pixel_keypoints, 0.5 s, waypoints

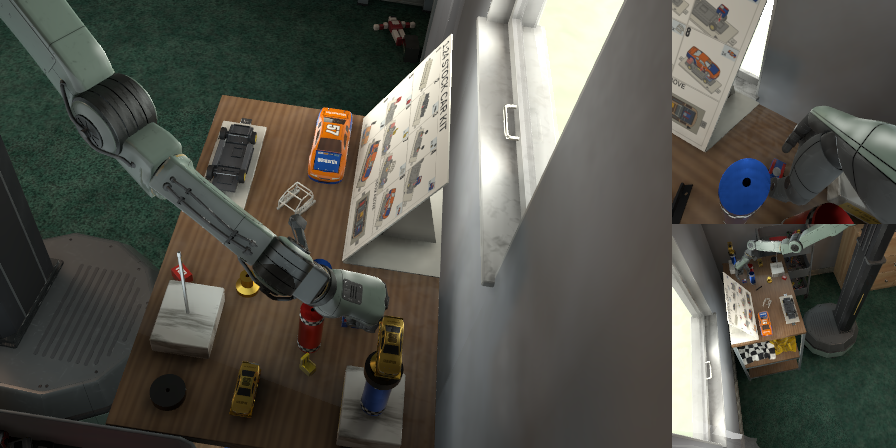R 31 150 1206, -7 41 91, 99 11 3, 30, tips 20 22 148, 20 89 150, 8 53 89, -13 48 80. Camera 1850, 9 -63 -77

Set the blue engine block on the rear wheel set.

R522604518503634515527638515t500502500i500499500m500500501r500501500
